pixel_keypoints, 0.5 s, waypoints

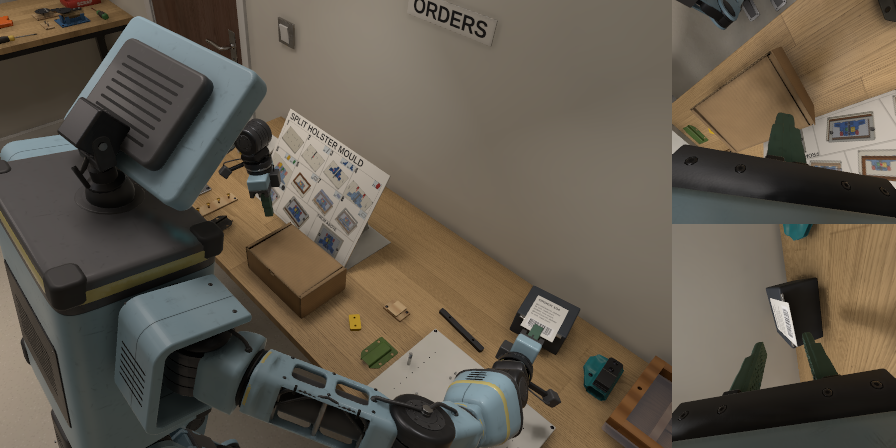R 431 255 1100, 56 -25 79, -23 87 43, 46. L -174 -34 1296, 11 82 56, 5 -56 82, 0. Base. Camera 1881, 3 -73 -68

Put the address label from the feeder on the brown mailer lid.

R687692542706641539694674538 L423418500433476500432482500
